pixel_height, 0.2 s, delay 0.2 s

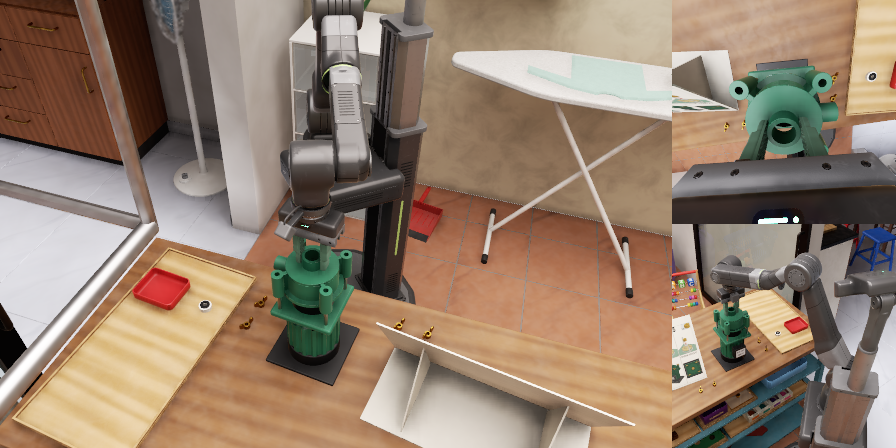R -33 759 732, 0 100 1, -92 0 39, 40. Base. Camera 1037, 1 67 74, 100 -2 0

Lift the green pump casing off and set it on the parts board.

R294242322499500500490 B500500500
